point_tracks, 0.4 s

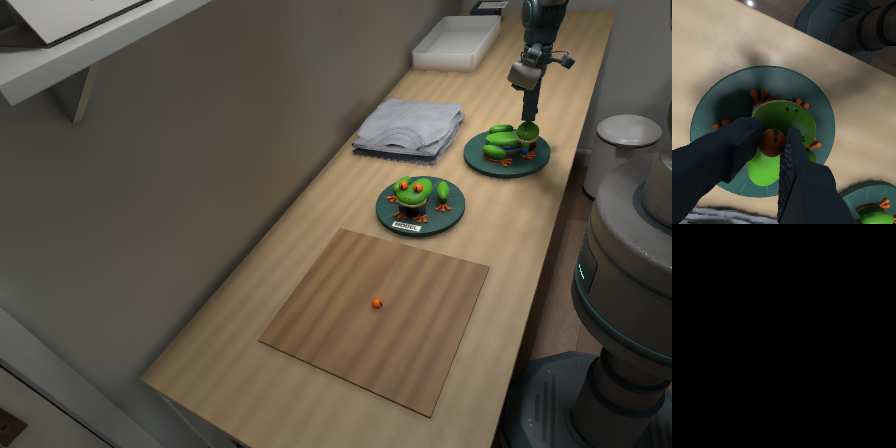R 504 -283 1116, 11 84 53, -45 52 -73, 21. Base. Camera 748, -18 -73 -66
0: (534.3, 67.1, 1.052)
1: (528.8, 112.0, 1.131)
2: (526.8, 117.2, 1.101)
base: (0.000, 0.000, 0.000)

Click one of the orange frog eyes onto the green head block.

0: (534.0, 70.2, 1.057)
1: (528.2, 115.5, 1.131)
2: (526.8, 119.3, 1.110)
